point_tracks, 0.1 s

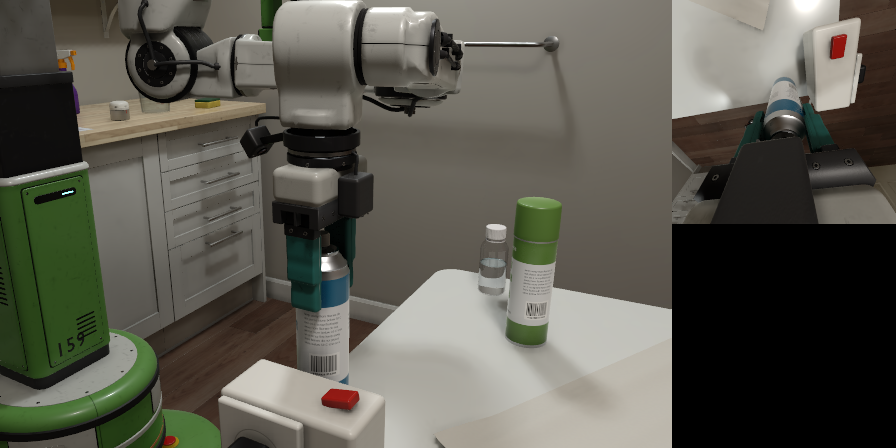R -12 60 587, 0 95 31, -49 27 -83, 52. Camera 388, 0 -95 -30
0: (321.1, 163.4, 0.550)
1: (340.2, 271.5, 0.617)
2: (302.5, 297.7, 0.557)

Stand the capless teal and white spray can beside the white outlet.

0: (320.1, 164.4, 0.548)
1: (336.9, 274.4, 0.611)
2: (304.1, 297.1, 0.559)
